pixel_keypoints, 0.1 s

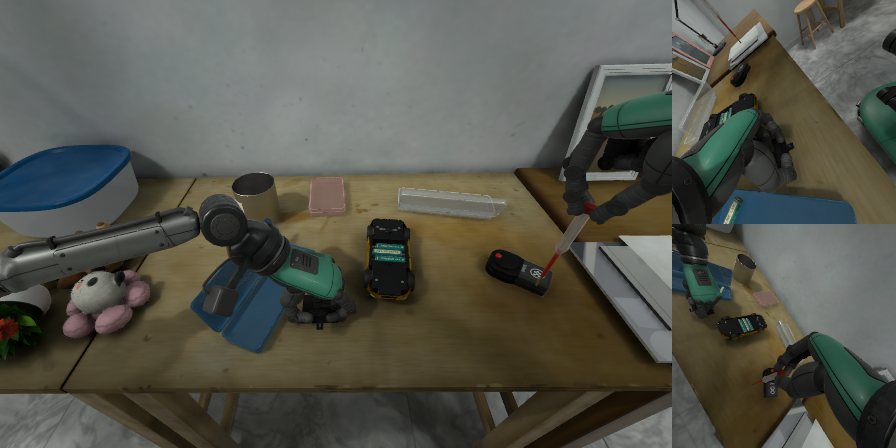R 261 -18 301, 4 73 68, -46 -59 67, 2, tips 15 38 124, 24 55 125, 6 56 125, -10 43 56, -22 42 51. L -24 151 463, 3 78 62, -100 4 0, 10, tips 18 -29 106, 18 -64 108, 7 -44 65, -10 -41 57, -22 -41 52. Base. Head 5 25. Camera 418, -2 -75 -67

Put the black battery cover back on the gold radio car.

R842285502762479506745465496t502511497i498493498m500496498r500500500l501499501 L478564500477644499490643500t500495497i501508497m500500499r500499499l500499499 B500500500 E499500
